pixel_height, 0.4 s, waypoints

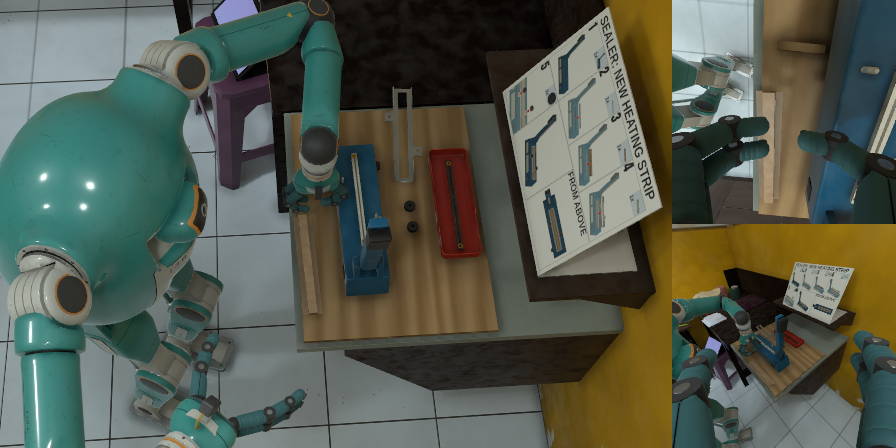R -87 1269 410, 54 30 79, 82 4 -57, 126, tips 0 -75 146, 12 74 147, -12 74 147. L -5 1719 916, -3 100 0, 99 3 11, 23, tips 0 20 129, 12 -20 130, -12 -20 130. Base. Camera 1816, 2 89 45, 100 -2 0

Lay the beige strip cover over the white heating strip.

R252371547 L302222039499499502501t500501501i500500501m500500501 B500500500
